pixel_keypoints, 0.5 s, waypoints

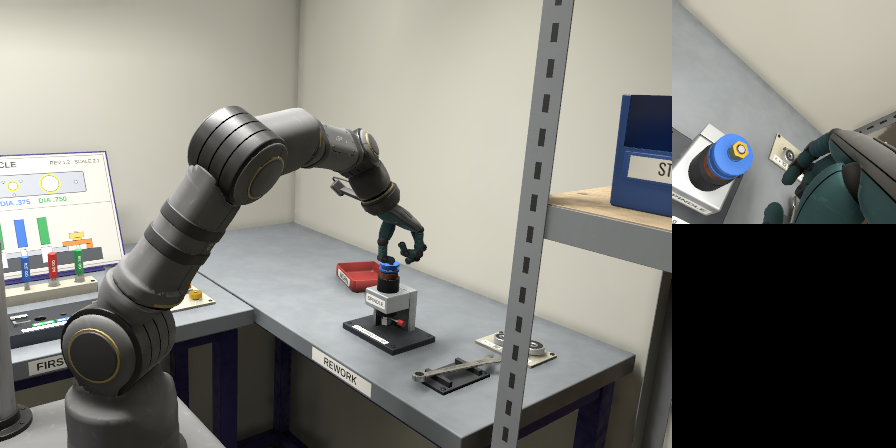R 109 71 1043, -6 98 17, 92 -1 39, 11, tips 14 23 90, 14 56 91, 6 37 62. Base. Camera 466, 4 -97 -24

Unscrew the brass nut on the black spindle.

R556439533543536549563539531t500500500i500500500m500500499 B500500500
